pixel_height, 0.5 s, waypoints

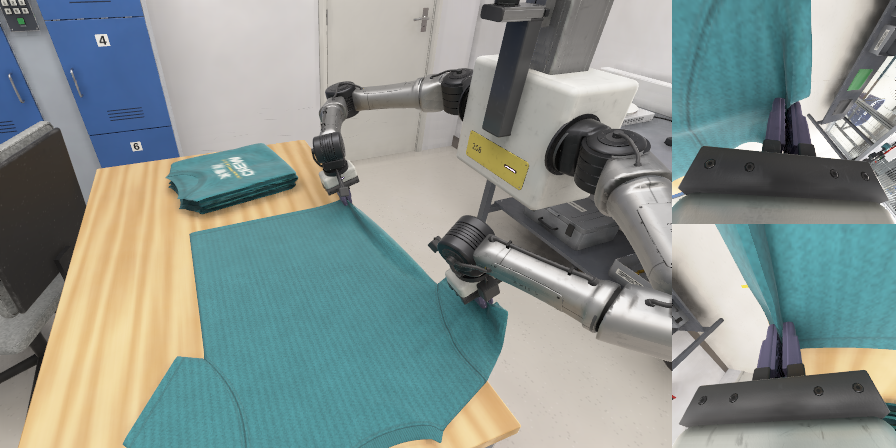R 30 588 952, 26 96 10, -90 28 -34, 3. L 295 565 543, 40 90 15, 85 -43 32, 4. Base. Camera 622, 0 58 81, 100 0 0

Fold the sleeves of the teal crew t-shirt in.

R354196035502500494497 L494291061503500490502
